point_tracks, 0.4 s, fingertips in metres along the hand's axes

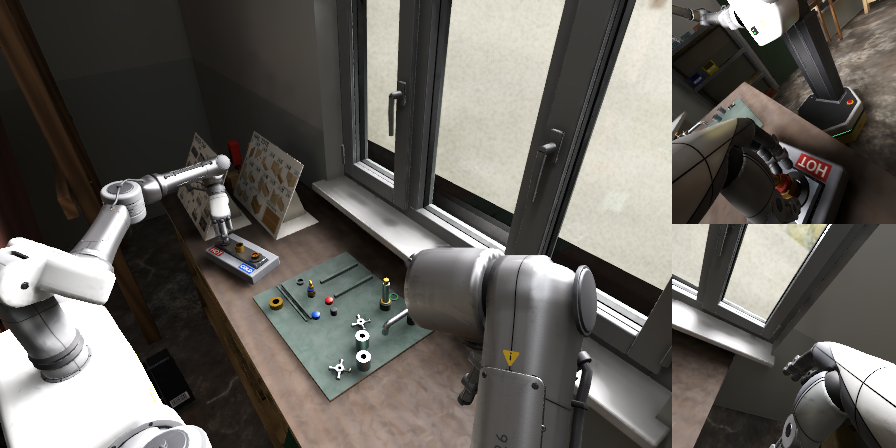R 218 196 513, 5 82 58, 96 -20 20, 104, tips 9 -10 133, 25 112 135, 7 113 135, -11 113 131. L -403 41 1422, 6 82 57, -34 -52 78, 35, tips 14 -25 134, 26 -76 136, 6 -76 135, -11 -44 71. Base. Camera 1690, -5 -82 -57
0: (526.0, 311.8, 0.444)
1: (461.6, 389.6, 0.501)
2: (546.2, 363.3, 0.525)
3 thumb: (0.009, -0.010, 0.133)
4 index: (0.025, 0.112, 0.135)
5 middle: (0.007, 0.113, 0.135)
6 ring: (-0.011, 0.113, 0.131)
10: (213.8, 206.2, 1.353)
11: (220.6, 230.5, 1.444)
12: (222.4, 239.0, 1.400)
13 thumb: (0.014, -0.025, 0.134)
14 index: (0.026, -0.076, 0.136)
15 middle: (0.006, -0.076, 0.135)
16 ring: (-0.011, -0.044, 0.071)
base: (0.000, 0.000, 0.000)

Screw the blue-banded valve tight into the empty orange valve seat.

0: (526.1, 311.7, 0.444)
1: (461.6, 389.4, 0.501)
2: (546.2, 363.1, 0.526)
10: (213.3, 203.2, 1.347)
11: (220.2, 227.8, 1.437)
12: (221.9, 236.2, 1.393)
14 index: (0.026, -0.076, 0.135)
15 middle: (0.006, -0.077, 0.135)
16 ring: (-0.011, -0.043, 0.071)
